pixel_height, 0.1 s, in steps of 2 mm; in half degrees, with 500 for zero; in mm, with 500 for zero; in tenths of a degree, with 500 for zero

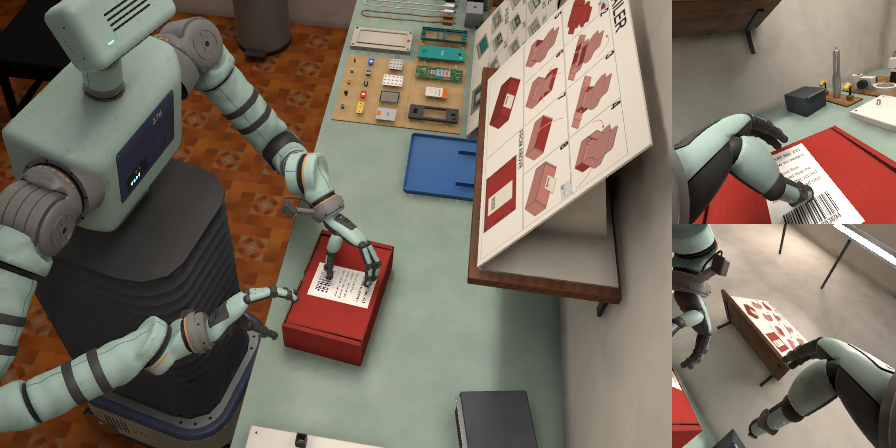R -93 952 613, 91 41 7, 38 -89 25, 79, tips 12 -7 104, 18 84 105, 3 85 105. L 18 1036 746, -6 80 -60, -94 16 32, 60, tips 12 -3 105, 18 -75 105, 3 -75 105. Base. Camera 1935, 0 76 64, 100 1 0

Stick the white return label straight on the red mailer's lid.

R281315492501500499502t500499500i500502500m500501500 L344276450500499503499t500500500i500500500m500500500 B500500500
